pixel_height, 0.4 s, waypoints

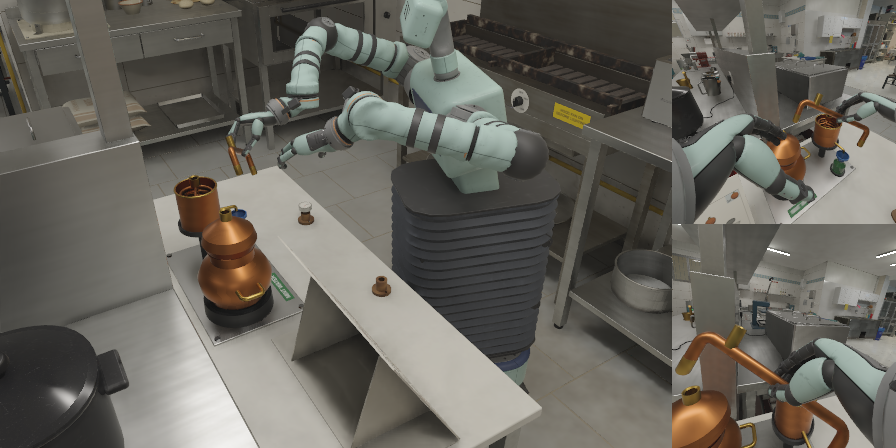R -242 591 1249, -31 70 -64, -95 -26 18, 10, tips 13 28 105, 18 50 106, 3 51 105. L -87 544 1106, -21 75 63, 94 -1 33, 70, tips 12 2 105, 18 -81 106, 3 -80 105. Base. Camera 927, -2 54 84, 100 3 0

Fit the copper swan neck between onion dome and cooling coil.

R214154345525469531490t502513496i499491497m500496498 L301157383500500500499t500500500i500500500m500500500
